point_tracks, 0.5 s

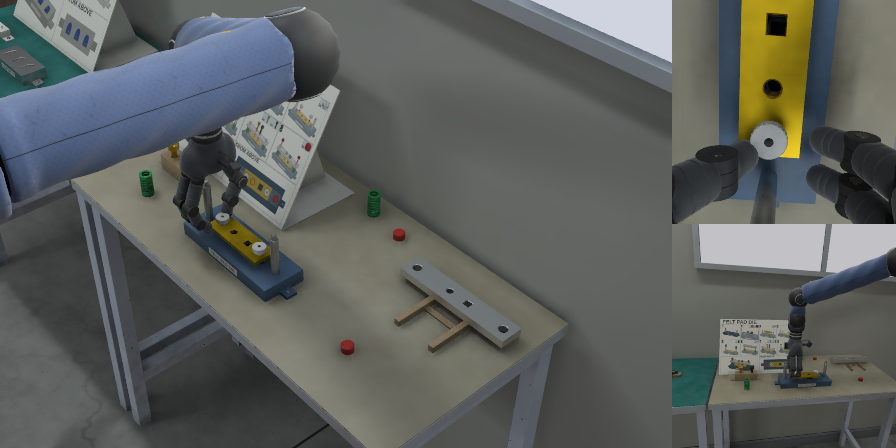R -233 -21 1859, 0 78 63, -75 41 -51, 35, tips 0 -30 177, 15 27 178, -15 28 178. Base. Camera 1221, 0 -78 -63
0: (207.6, 160.4, 1.784)
1: (224.4, 206.2, 1.873)
2: (200.9, 217.8, 1.845)
3: (0.000, -0.030, 0.177)
4: (0.015, 0.027, 0.178)
5: (-0.015, 0.028, 0.178)
base: (0.000, 0.000, 0.000)

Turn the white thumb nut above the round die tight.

0: (216.5, 159.9, 1.785)
1: (229.4, 204.1, 1.879)
2: (213.5, 219.3, 1.842)
3: (0.000, -0.028, 0.177)
5: (-0.015, 0.027, 0.178)
